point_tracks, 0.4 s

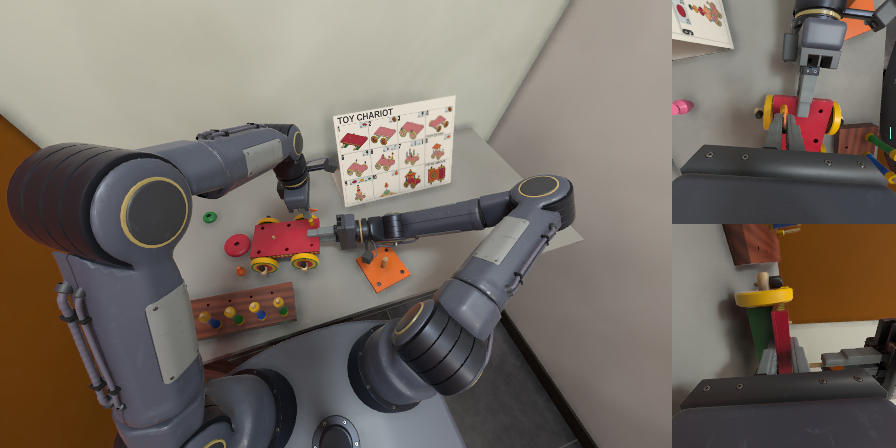R -65 33 700, -99 11 9, -13 -56 -82, 17. L -76 -31 666, 14 56 82, 4 82 -57, 6. Base. Camera 669, 0 -57 -82
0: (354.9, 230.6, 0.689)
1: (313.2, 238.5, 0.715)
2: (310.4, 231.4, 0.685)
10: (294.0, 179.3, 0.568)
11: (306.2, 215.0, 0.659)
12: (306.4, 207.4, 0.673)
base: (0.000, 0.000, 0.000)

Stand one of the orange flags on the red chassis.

0: (354.7, 230.0, 0.687)
1: (312.4, 237.0, 0.708)
2: (310.4, 231.8, 0.685)
10: (294.6, 179.2, 0.567)
11: (306.2, 217.1, 0.654)
12: (306.6, 205.5, 0.676)
base: (0.000, 0.000, -0.001)
